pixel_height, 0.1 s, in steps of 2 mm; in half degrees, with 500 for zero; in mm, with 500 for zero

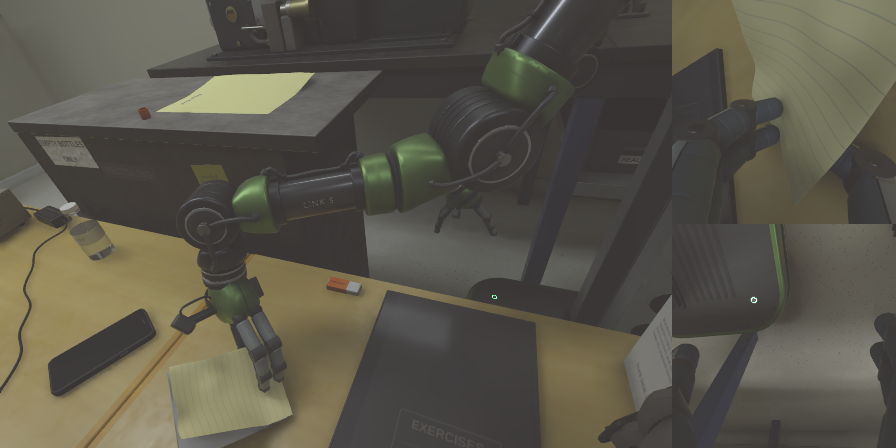R 286 631 745, 13 99 3, -90 10 43, 126, tips 0 -75 146, 12 74 147, -12 74 147. L -154 434 241, 34 71 -62, -60 67 43, 3, tips 0 10 144, 12 -9 146, -12 -9 146. Camera 1219, -8 60 79, 99 13 0

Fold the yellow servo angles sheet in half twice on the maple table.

R463228294 L266374392517500486498t500498499i500501500m500501500
